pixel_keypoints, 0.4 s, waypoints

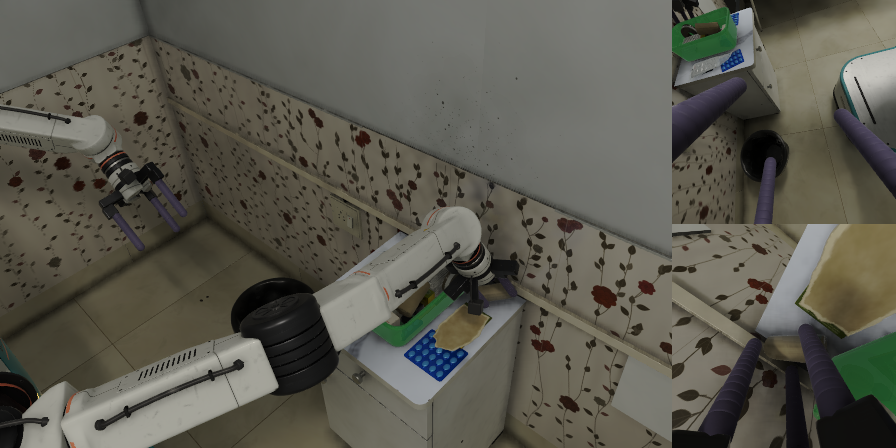R 325 136 1163, 52 50 69, -67 74 -3, 53. L -366 10 1233, 62 79 0, -69 55 -47, 116. Camera 1430, -10 -76 -64

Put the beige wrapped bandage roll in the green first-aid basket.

R635552516669581507652620498 L296440500304532500356480500
